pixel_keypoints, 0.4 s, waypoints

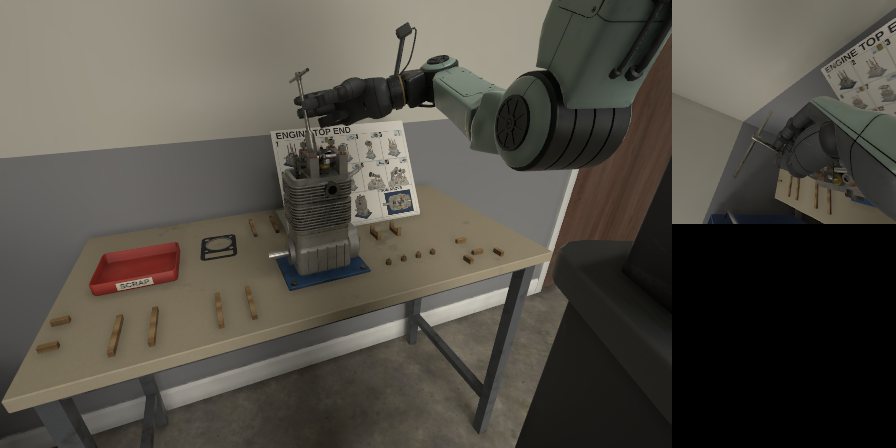R -56 -226 652, -81 35 -47, -53 -8 85, 3, tips 18 44 148, 30 65 150, 8 67 150, -14 52 67. Base. Camera 1218, -1 -90 -45

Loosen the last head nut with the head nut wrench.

R513312521476320495469321483t503514496i499493498m500491496r500500500 B500500500
